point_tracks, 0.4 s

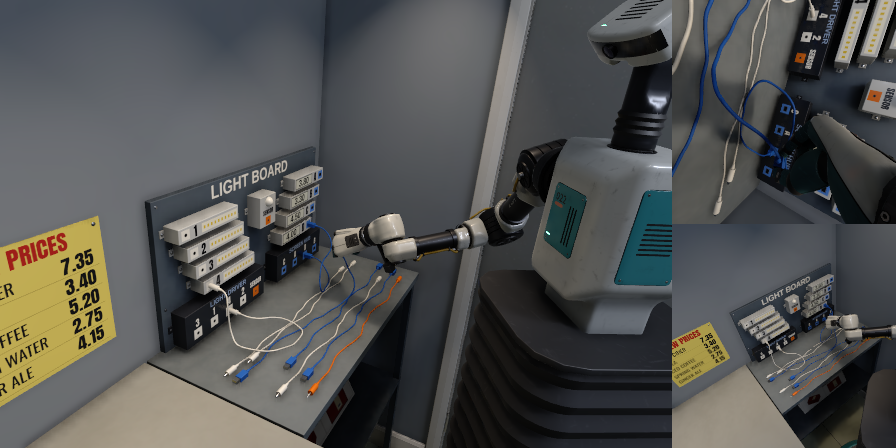R 18 90 1343, -14 23 96, -97 18 -19, 3, tips 13 34 125, 16 59 126, 6 45 63, -10 43 55, -22 42 50. Base. Camera 701, 6 -92 -38
0: (347.6, 245.0, 1.228)
1: (344.5, 251.6, 1.346)
2: (337.2, 253.1, 1.341)
3: (0.013, 0.034, 0.125)
4: (0.016, 0.059, 0.126)
5: (0.006, 0.045, 0.063)
6: (-0.010, 0.043, 0.055)
7: (-0.022, 0.042, 0.050)
base: (0.000, 0.000, 0.000)

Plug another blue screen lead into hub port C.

0: (329.2, 244.2, 1.216)
1: (314.2, 253.8, 1.322)
2: (308.9, 256.5, 1.311)
3: (0.018, 0.064, 0.111)
4: (0.022, 0.029, 0.111)
6: (-0.010, 0.044, 0.055)
